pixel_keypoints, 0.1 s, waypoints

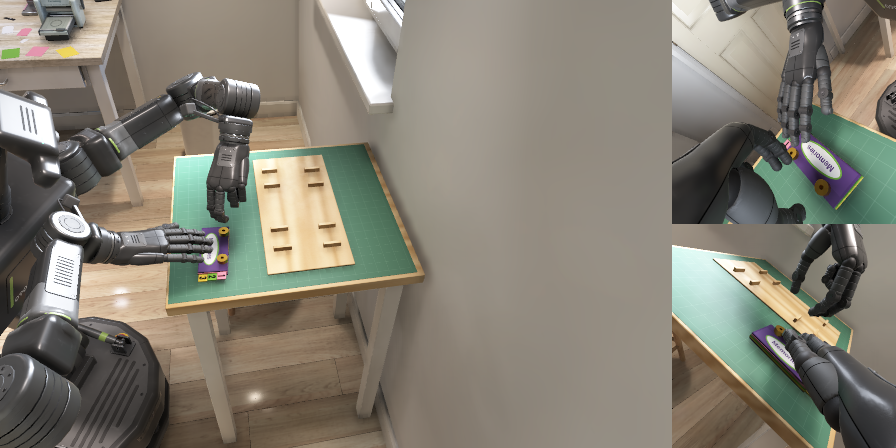R -357 82 967, 4 57 82, 88 -41 24, 29, tips 55 104 75, 27 143 97, 4 152 104, -18 145 97, -40 123 85. L -231 -37 993, -4 71 70, 16 -69 71, 44, tips 15 -17 124, 23 -76 125, 7 -77 125, -10 -40 64, -22 -39 58. Base. Camera 1563, 6 -71 -70

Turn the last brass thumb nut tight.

R309542445322597451343587444t500500500i500500500m500501499r500500499l500500500 L386376522393432517394458524t501499500i500499500m500500500r500500501l501500502 B500500500
